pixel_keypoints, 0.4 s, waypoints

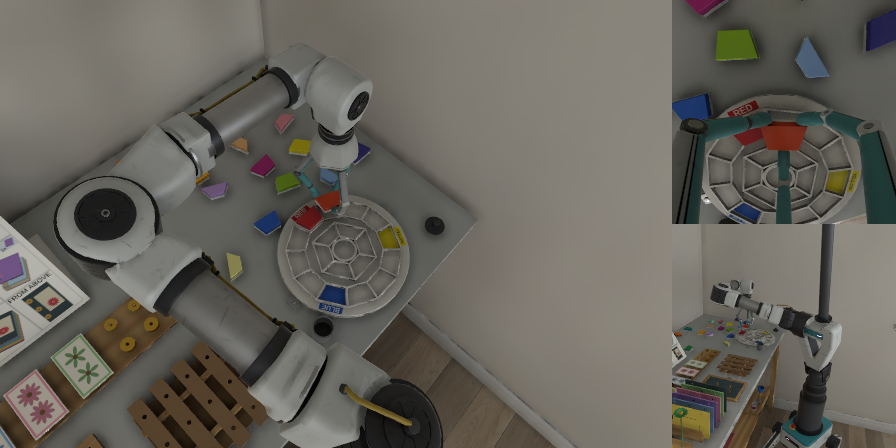R -15 -59 884, -7 46 88, 99 13 1, 39, tips 0 -23 200, 20 12 199, -27 15 200. Base. Camera 818, 7 -46 -88

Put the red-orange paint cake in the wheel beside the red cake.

R497410511483456511503463508t500503499i495500499m509495498 B500500500
